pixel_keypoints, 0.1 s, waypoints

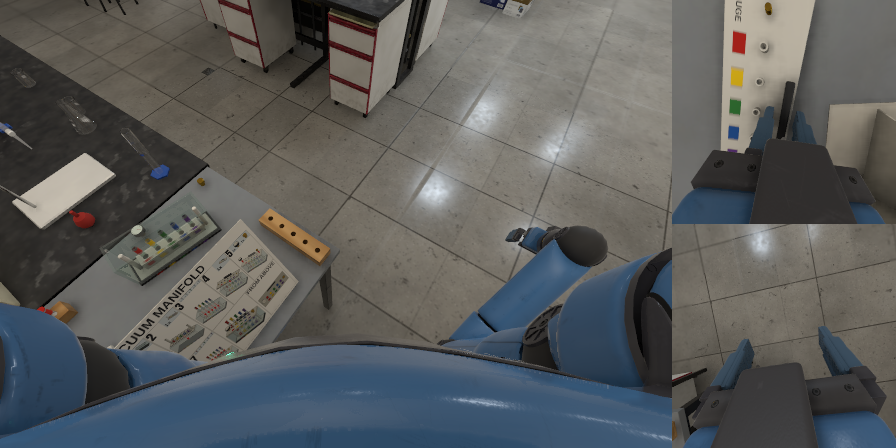R 507 60 720, 28 9 96, 82 50 -28, 94. L -552 440 718, -17 31 93, 72 -60 34, 29. Base. Camera 885, 0 -48 -88

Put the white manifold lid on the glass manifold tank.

R714532499671516499715550500 L260772508293747500285756514 B500500500
